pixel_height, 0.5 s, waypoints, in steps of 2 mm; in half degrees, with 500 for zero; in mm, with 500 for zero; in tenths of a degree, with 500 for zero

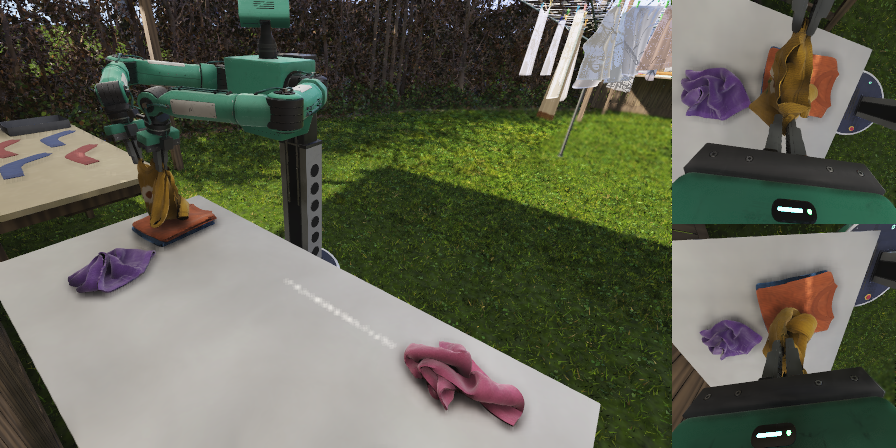R -650 403 1114, 19 97 -12, 53 0 85, 7. L -540 398 1043, -19 98 11, 53 0 85, 7. Base. Camera 1461, 1 49 87, 100 -3 0

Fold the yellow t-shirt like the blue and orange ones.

R137159530500500500499 L161166532500500500499 B484568495
